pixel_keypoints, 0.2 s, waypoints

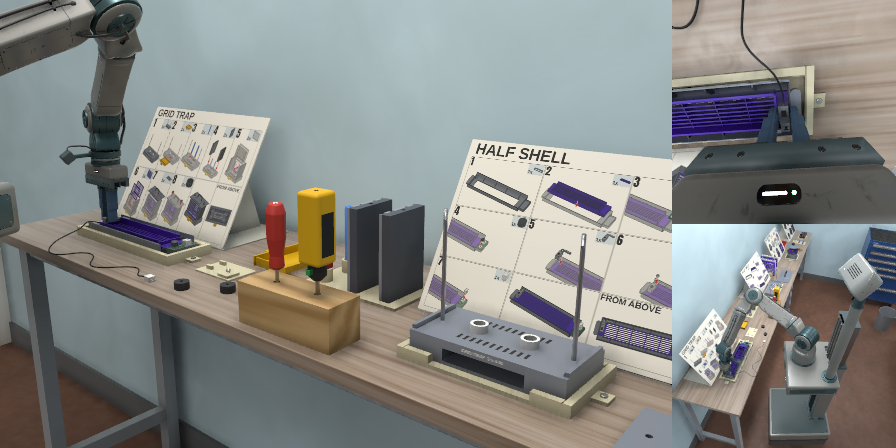R -522 -19 1624, -1 97 24, -74 -16 66, 18. Base. Camera 442, -1 -96 -26

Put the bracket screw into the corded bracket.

R269405498278484499270480499 B500500500
